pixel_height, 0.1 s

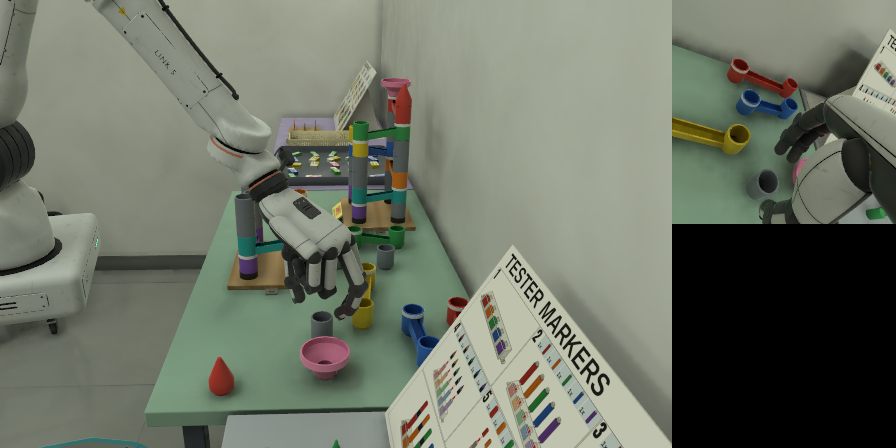R -22 472 814, 0 100 0, 88 0 -47, 63, tips 21 24 177, 34 108 178, 9 109 178, -14 57 94, -30 55 84. Base. Camera 556, 0 38 92, 100 0 0

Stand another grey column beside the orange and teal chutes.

R320298083500500500501t500500500m500501500r500500500l500500500 B500500500
